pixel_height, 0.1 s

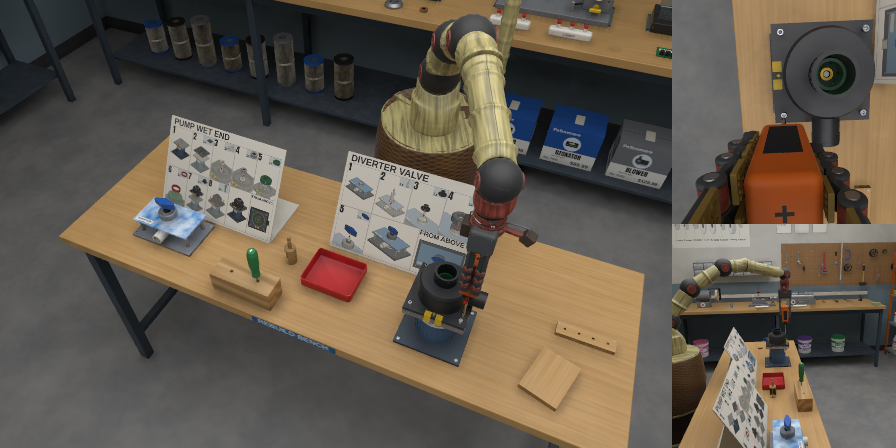R 280 926 718, 0 100 0, 42 0 91, 41. Base. Camera 1259, -1 72 69, 100 2 0

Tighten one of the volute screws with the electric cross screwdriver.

R472276333500500500488 B500500500
